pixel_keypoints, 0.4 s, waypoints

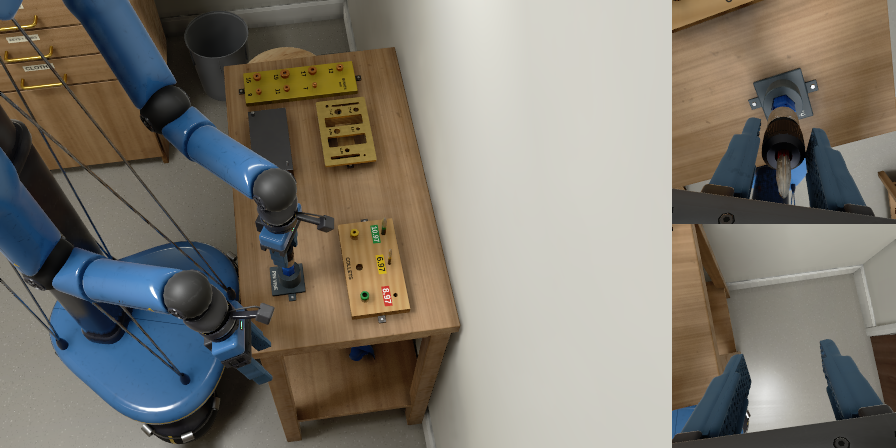R -132 243 1277, 45 59 67, 9 71 -70, 60. L -101 54 1431, 2 51 86, -35 81 -47, 40. Base. Camera 1398, -2 -50 -87

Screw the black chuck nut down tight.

R387651500 L444493500455556501441522499 B500500500
